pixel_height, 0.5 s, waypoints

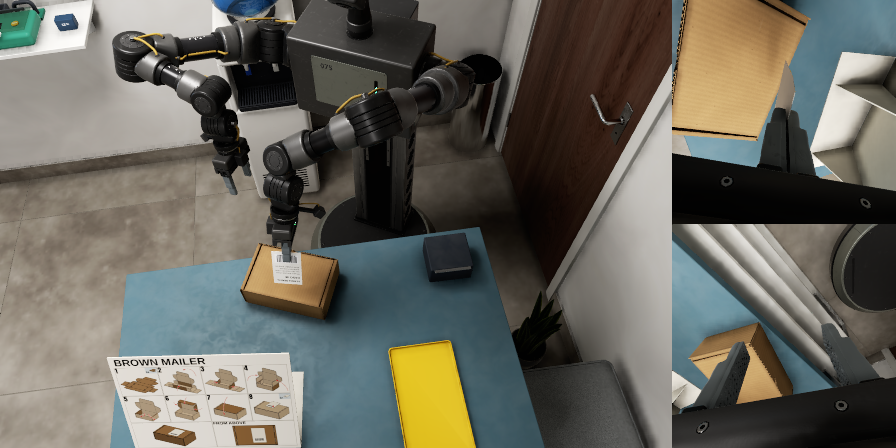R -364 1277 965, 6 98 -18, 39 14 91, 70. L -217 1264 709, -8 93 -37, -7 -37 -92, 0. Base. Camera 1489, -6 84 53, 100 7 0

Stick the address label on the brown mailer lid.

R239180212 L277256227495519496501 B500500500
